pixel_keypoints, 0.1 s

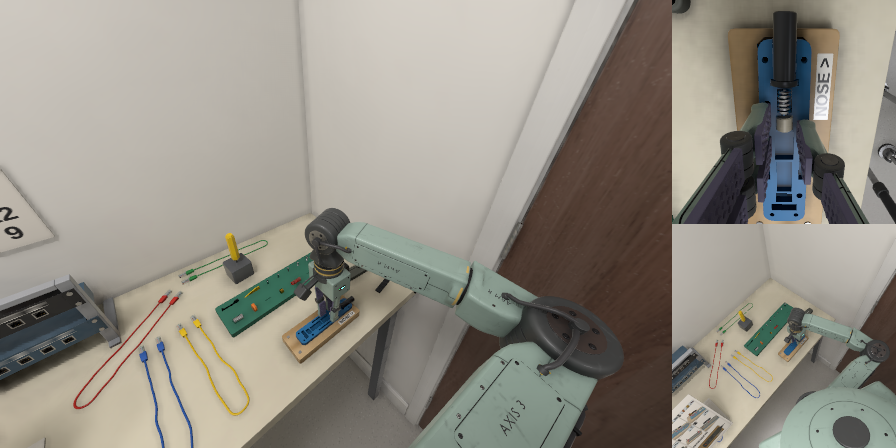R -15 214 611, 0 82 57, 66 43 -62, 19. Base. Camera 567, 0 -82 -57

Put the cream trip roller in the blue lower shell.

R492576497487618501499636493
